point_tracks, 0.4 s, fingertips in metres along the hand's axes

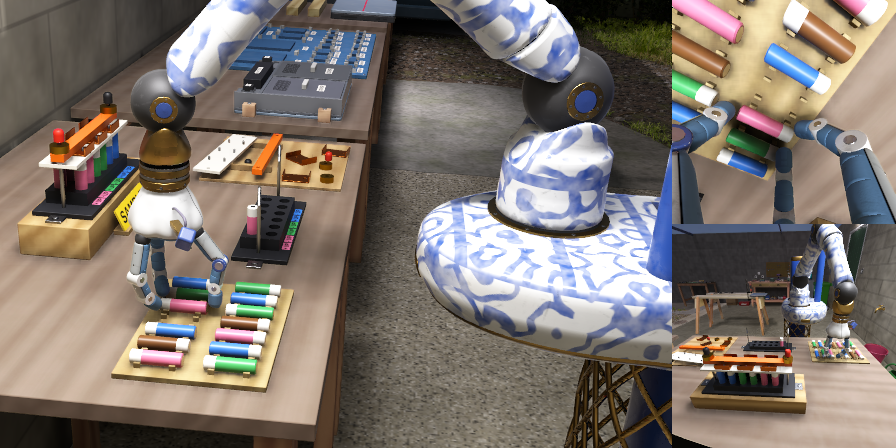R -215 88 1111, -6 91 40, -99 -9 6, 52, tips 0 -61 147, 18 10 147, -18 10 147. Base. Camera 557, 5 -92 -39
0: (164.4, 204.9, 1.063)
1: (194.0, 294.4, 1.109)
2: (138.3, 289.0, 1.113)
3 thumb: (0.000, -0.061, 0.147)
4 index: (0.018, 0.010, 0.147)
5 middle: (-0.018, 0.010, 0.147)
base: (0.000, 0.000, 0.000)

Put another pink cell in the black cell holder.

0: (146.2, 203.6, 1.064)
1: (177.3, 292.8, 1.111)
2: (121.3, 287.9, 1.115)
3 thumb: (0.000, -0.061, 0.148)
